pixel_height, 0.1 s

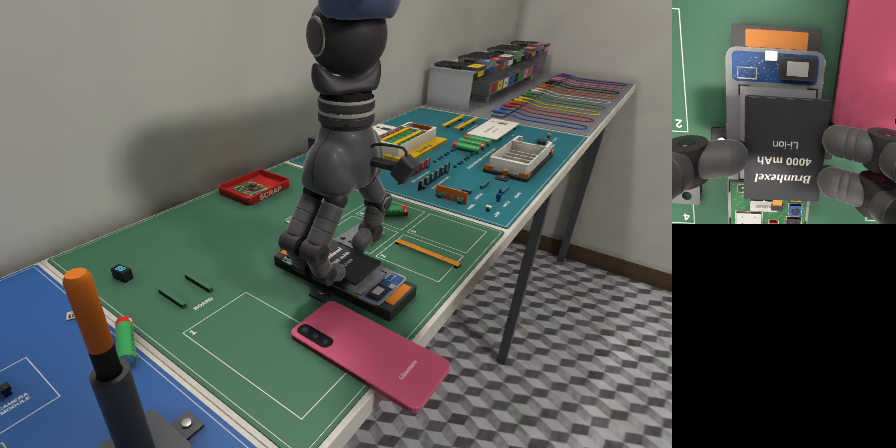R 12 309 458, 0 100 0, -62 0 -79, 47, tips 0 -35 159, 15 34 160, -15 34 161. Base. Camera 349, 0 49 87, 100 -1 0

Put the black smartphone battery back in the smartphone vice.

R347259038500500499485t500506497i500494498m500494498 B500500500
